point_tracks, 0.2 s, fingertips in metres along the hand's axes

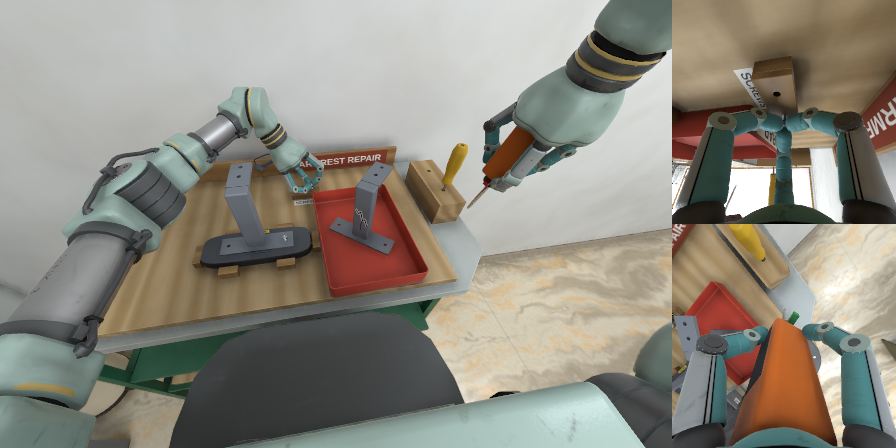R 265 -86 369, 4 43 90, 49 78 -39, 41, tips 0 -28 145, 28 16 146, -23 12 146. L -67 -107 655, 47 59 65, -43 -49 76, 6, tips 0 11 132, 9 -5 132, -10 -6 133. Base. Head -8 48. Camera 1317, 0 -67 -75
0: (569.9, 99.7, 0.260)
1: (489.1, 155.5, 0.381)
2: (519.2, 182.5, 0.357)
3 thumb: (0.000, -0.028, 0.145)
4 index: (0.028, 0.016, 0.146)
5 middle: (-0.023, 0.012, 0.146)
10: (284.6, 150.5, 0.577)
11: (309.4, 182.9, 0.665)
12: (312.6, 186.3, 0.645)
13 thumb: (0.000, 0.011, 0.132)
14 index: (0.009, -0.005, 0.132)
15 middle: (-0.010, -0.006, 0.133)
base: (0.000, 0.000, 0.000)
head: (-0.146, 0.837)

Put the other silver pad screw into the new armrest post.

0: (570.6, 98.9, 0.260)
1: (492.9, 158.2, 0.377)
2: (515.6, 178.6, 0.359)
3 thumb: (-0.001, 0.001, 0.130)
4 index: (-0.010, -0.006, 0.122)
5 middle: (0.014, -0.008, 0.119)
10: (282.5, 145.5, 0.566)
11: (308.7, 179.1, 0.652)
12: (311.6, 182.1, 0.634)
14 index: (0.008, -0.005, 0.131)
15 middle: (-0.008, -0.005, 0.132)
